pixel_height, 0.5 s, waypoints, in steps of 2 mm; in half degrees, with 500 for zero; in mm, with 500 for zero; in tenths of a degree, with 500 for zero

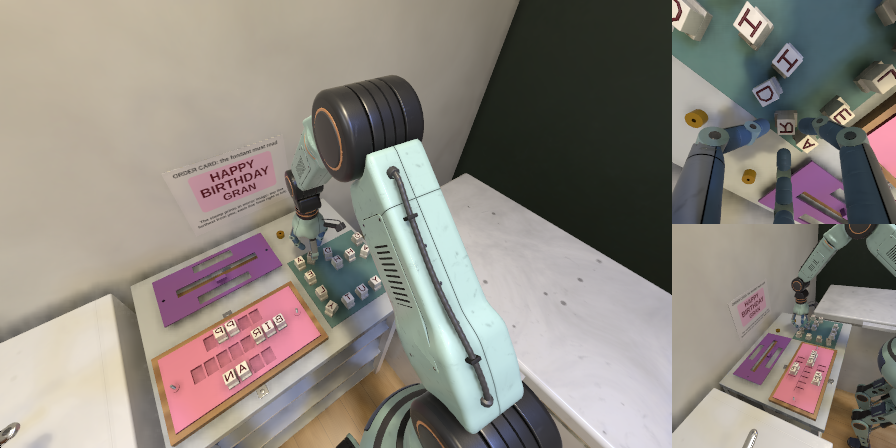R -74 661 519, 0 100 0, -68 0 -73, 38, tips 0 -27 146, 24 13 146, -24 13 147. Base. Camera 1544, 0 73 68, 100 0 0

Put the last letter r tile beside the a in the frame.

R310252430500505500493t500501500i498499500m502499500 B500500500
